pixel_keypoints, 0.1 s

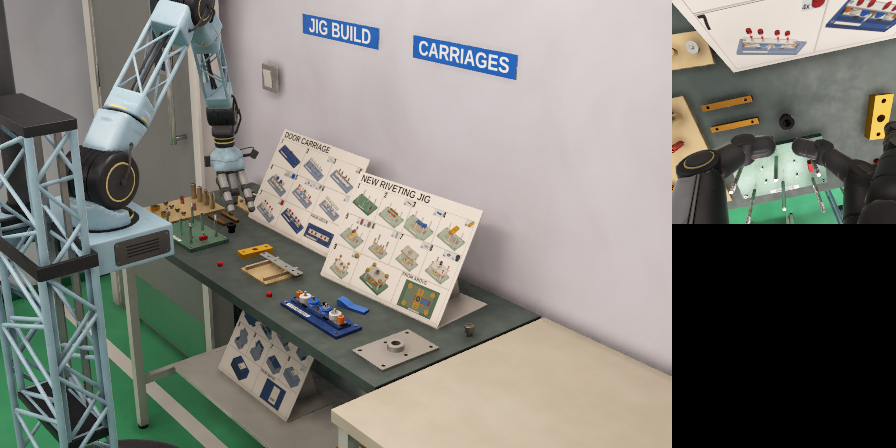R -322 -66 2684, 4 94 33, 40 29 -87, 19, tips 0 -22 158, 30 124 157, 0 20 160, -30 124 157. Base. Camera 1011, 0 -93 -36

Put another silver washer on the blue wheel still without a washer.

R382399522384453520388457524t500500500i500500500m500499500r500500500 B500500500
